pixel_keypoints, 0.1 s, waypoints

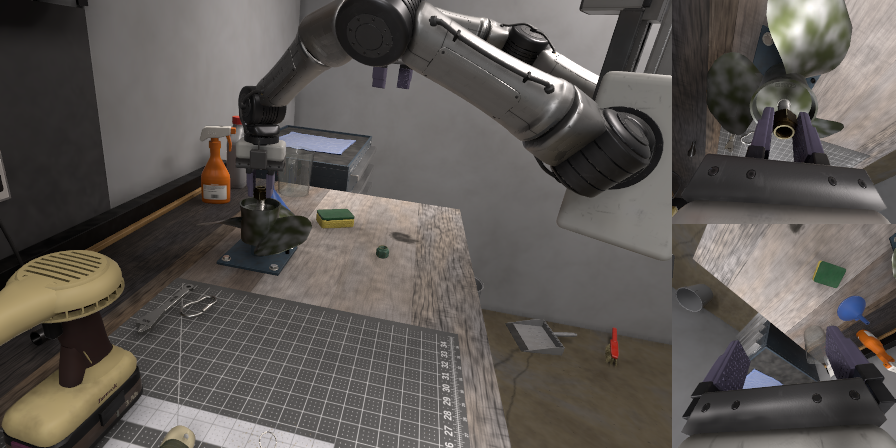R 150 -380 1095, -9 92 38, -72 20 -66, 94. L -160 -73 860, -9 92 38, 100 8 5, 26. Camera 438, 9 -92 -38

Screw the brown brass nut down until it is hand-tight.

R561217500 L425363501429451483420443517
